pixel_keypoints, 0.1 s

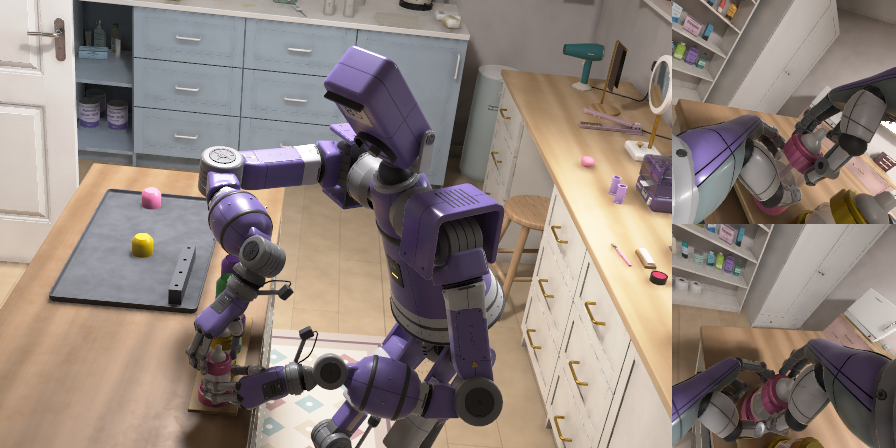R -231 265 1741, -10 88 46, -76 23 -61, 57, tips 14 10 125, 24 82 125, 6 82 125, -10 41 57. L -232 306 1758, -85 -2 53, 51 -35 79, 49, tips 15 -14 124, 24 -78 125, 6 -78 125, -10 -43 56. Base. Camera 1155, 10 -88 -46

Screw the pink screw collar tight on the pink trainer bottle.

R384624500391688504372716497t501500500i500500500m500500500r500499507 L431740500391720497374740503t502464490i498519496m499518495r500500500 B500500500
